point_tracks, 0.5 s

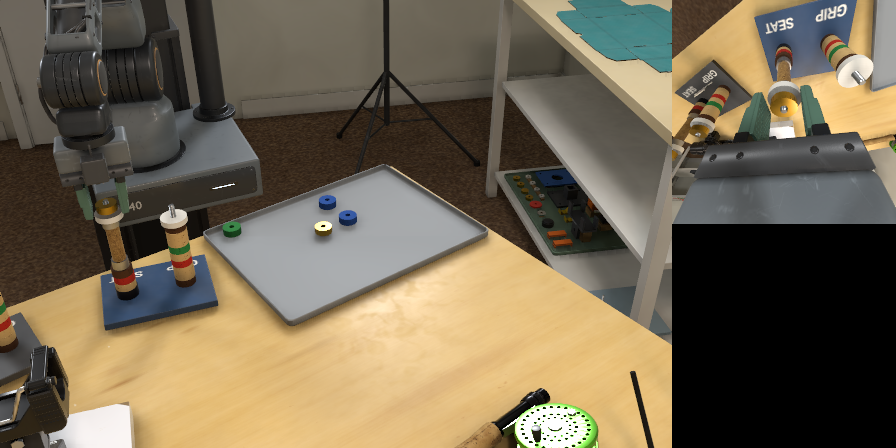R -331 -30 1076, 5 84 55, 96 -20 22, 39. Base. Camera 729, -4 -84 -55
0: (85.6, 126.5, 1.010)
1: (83.5, 206.1, 1.069)
2: (125.6, 198.3, 1.082)
base: (0.000, 0.000, 0.000)

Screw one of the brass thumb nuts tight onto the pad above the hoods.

0: (85.6, 126.7, 1.010)
1: (95.8, 213.3, 1.051)
2: (113.3, 191.7, 1.100)
